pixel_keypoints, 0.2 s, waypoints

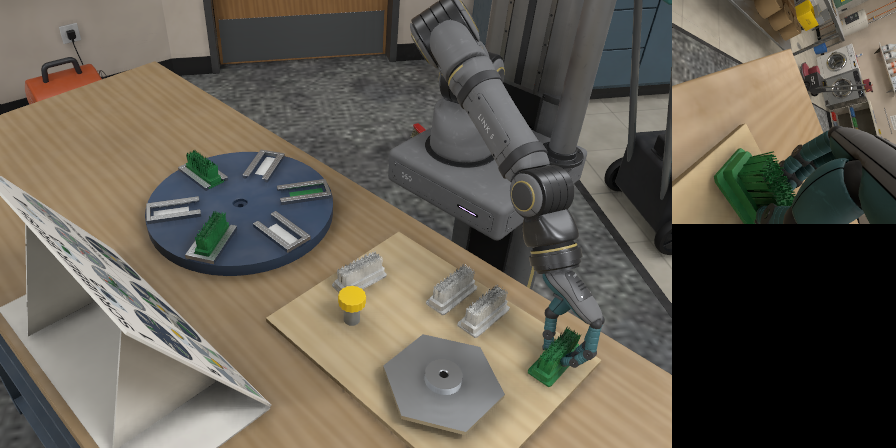R 301 170 877, -26 88 40, 69 46 -56, 17, tips 13 23 104, 19 52 105, 5 53 105. Base. Camera 726, 0 -77 -63

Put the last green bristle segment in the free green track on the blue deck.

R728501468685614465698627474t505536481i497474487m499486494 B501500500
